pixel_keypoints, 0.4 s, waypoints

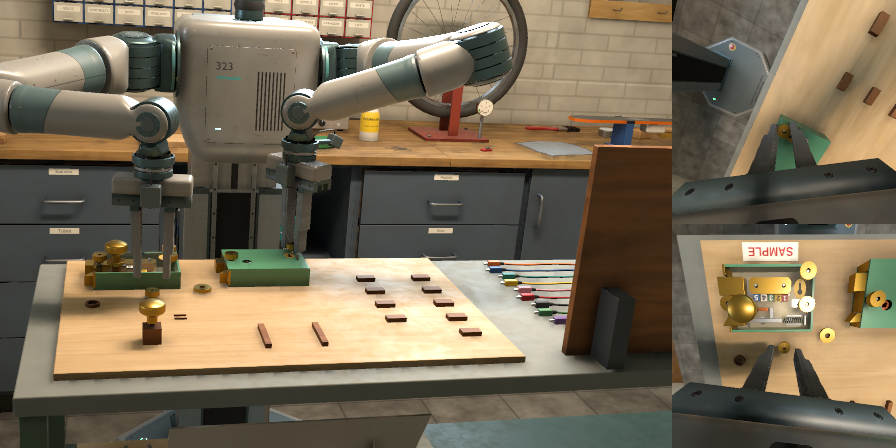R -314 79 1554, -7 96 28, 99 4 10, 37. L -81 37 1749, -7 96 28, 74 24 -63, 22. Base. Camera 1481, 7 -96 -28

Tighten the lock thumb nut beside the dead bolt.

R317466500300566500333568500 L461438499458532498456524501 B500500500
